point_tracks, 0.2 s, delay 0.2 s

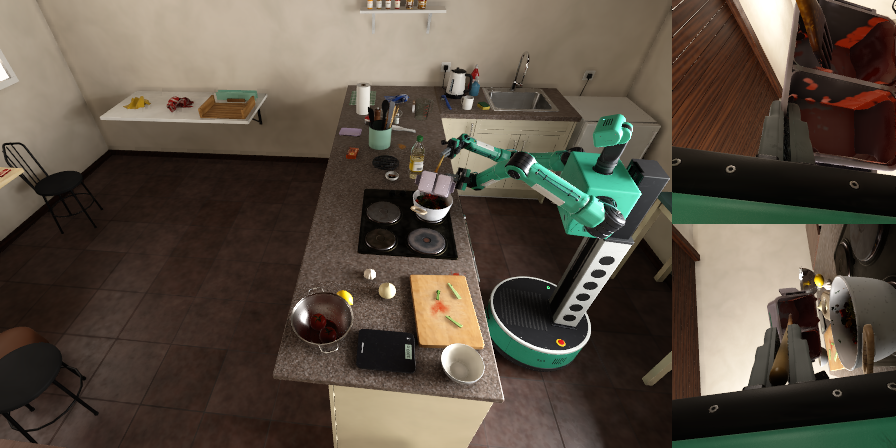R 605 -391 2062, -72 48 -50, 2 73 68, 8. L 571 -245 1863, -90 -10 -42, -21 95 22, 3. Base. Camera 1305, -3 -76 -65
0: (453.5, 145.9, 2.123)
1: (442.3, 151.8, 2.053)
2: (441.3, 156.1, 2.072)
10: (464.3, 178.7, 1.913)
11: (446.0, 177.2, 1.865)
12: (447.2, 172.9, 1.861)
base: (0.000, 0.000, 0.000)

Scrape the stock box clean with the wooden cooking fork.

0: (453.0, 148.4, 2.078)
1: (441.2, 155.9, 2.014)
2: (440.6, 158.9, 2.028)
10: (464.3, 178.7, 1.913)
11: (446.0, 176.9, 1.865)
12: (447.1, 173.1, 1.861)
